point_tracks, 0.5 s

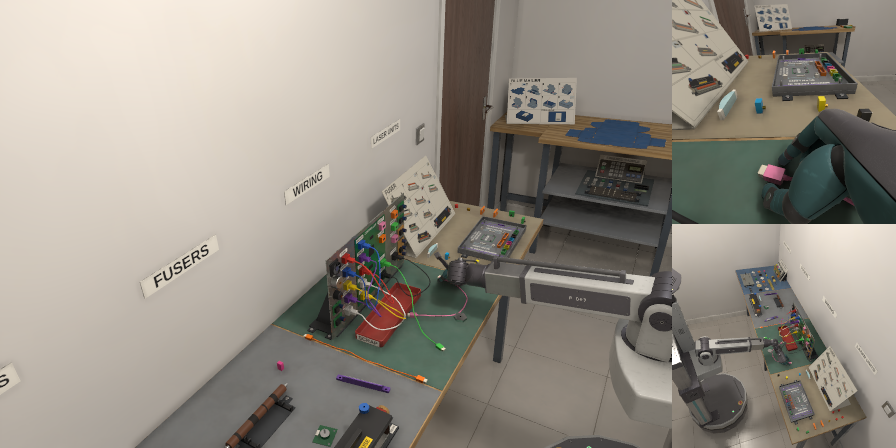R 400 199 1902, -37 46 81, 76 -35 55, 11, tips 18 27 122, 15 69 123, 7 36 86, -9 32 78, -18 32 70. Base. Camera 1964, -6 -88 -47
0: (462.1, 264.0, 1.806)
1: (440.8, 278.6, 1.894)
2: (446.2, 275.2, 1.911)
3: (0.018, 0.027, 0.122)
4: (0.015, 0.069, 0.123)
5: (0.007, 0.036, 0.086)
6: (-0.009, 0.032, 0.078)
7: (-0.018, 0.032, 0.070)
base: (0.000, 0.000, 0.000)

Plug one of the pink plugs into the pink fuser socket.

0: (461.6, 265.0, 1.807)
1: (441.5, 279.1, 1.899)
2: (445.0, 276.8, 1.910)
3: (0.015, 0.034, 0.122)
4: (0.015, 0.067, 0.123)
7: (-0.018, 0.032, 0.071)
